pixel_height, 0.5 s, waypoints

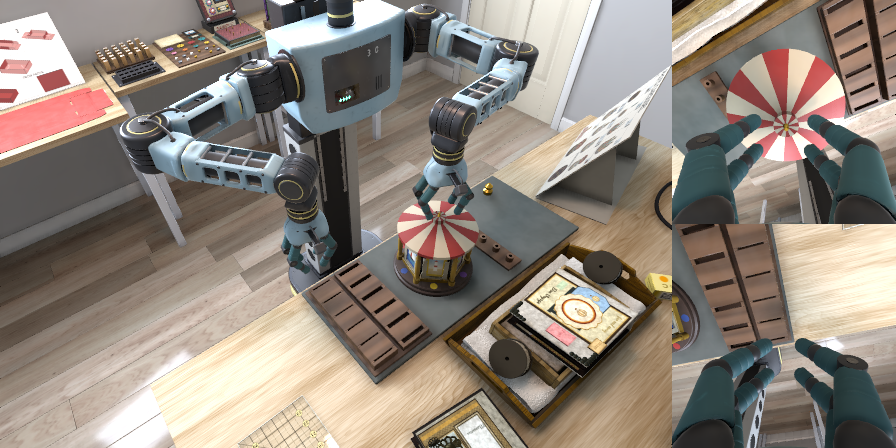R -102 690 585, 0 100 0, -91 0 -41, 22, tips 19 -19 131, 19 19 131, -19 19 131, -19 -19 131. L 185 660 694, 0 100 0, -99 0 -17, 47, tips 19 32 131, 19 -31 131, -19 -31 131, -19 31 131. Base. Camera 870, -5 71 70, 100 7 0

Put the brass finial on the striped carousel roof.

R310257180500500500500i500501500m500500500r500500500 L469181152500500500501t500500500i500499500m500499500r500501500
